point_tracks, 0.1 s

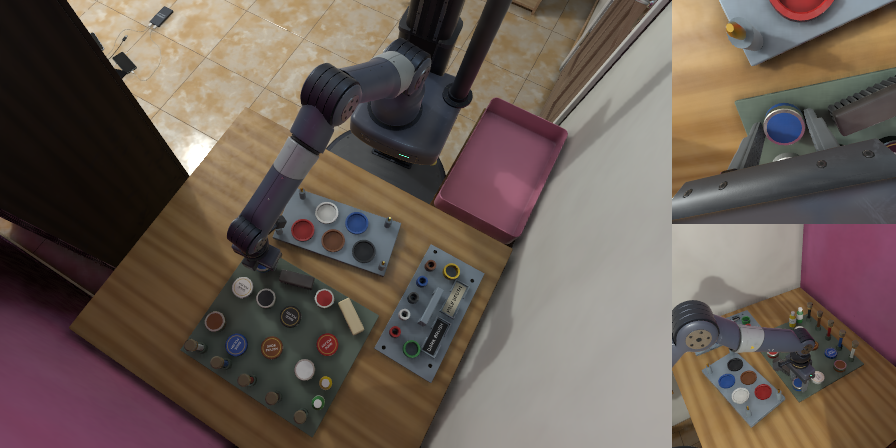R -193 99 1120, -1 34 94, 90 41 -14, 53. Base. Camera 1116, 1 -34 -94
0: (254.6, 247.2, 1.007)
1: (249.8, 254.5, 1.125)
2: (274.2, 266.3, 1.115)
base: (0.000, 0.000, 0.000)

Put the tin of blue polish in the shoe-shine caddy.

0: (254.3, 247.6, 1.007)
1: (256.2, 258.0, 1.122)
2: (267.3, 263.4, 1.117)
